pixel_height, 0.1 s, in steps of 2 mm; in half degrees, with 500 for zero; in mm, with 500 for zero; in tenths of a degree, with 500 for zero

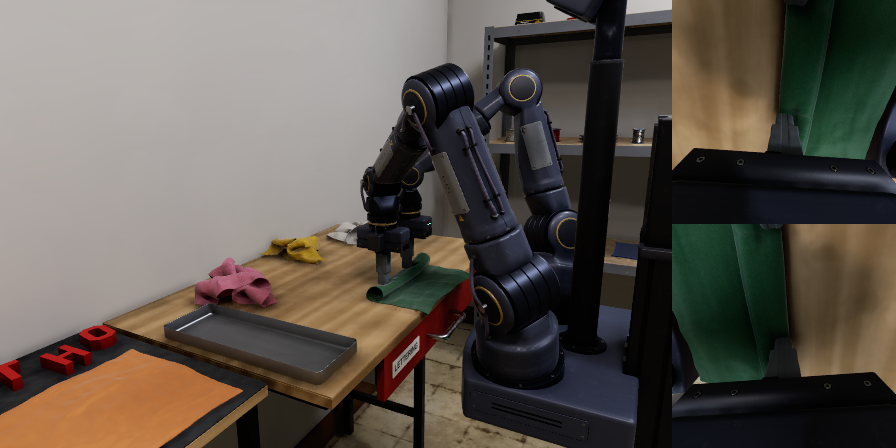R 165 394 1185, 0 100 0, -85 0 53, 0. L 97 393 1076, 0 100 0, 85 0 -53, 0. Base. Camera 1219, -1 24 97, 100 3 0

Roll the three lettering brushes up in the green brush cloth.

R406263412500500500503 L383279412500500500502 B500500500
